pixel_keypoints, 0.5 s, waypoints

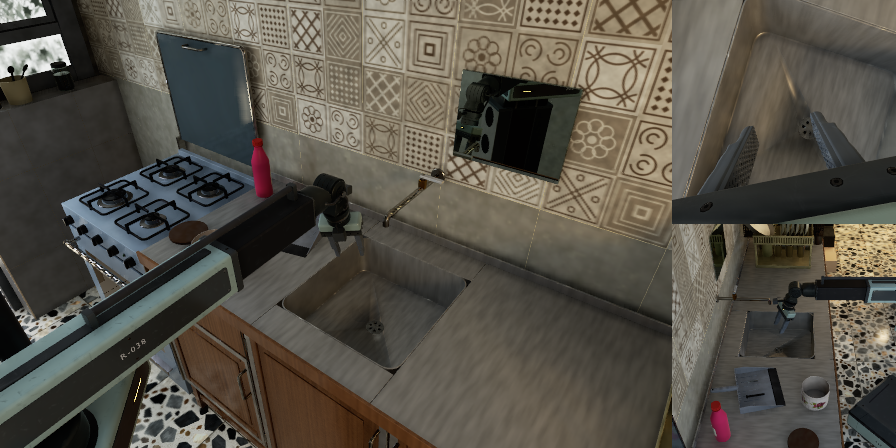R 39 76 1328, 22 63 75, 97 -5 -25, 59. Camera 1816, -4 -82 -57

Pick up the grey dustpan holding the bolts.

R486452600484484600505487598
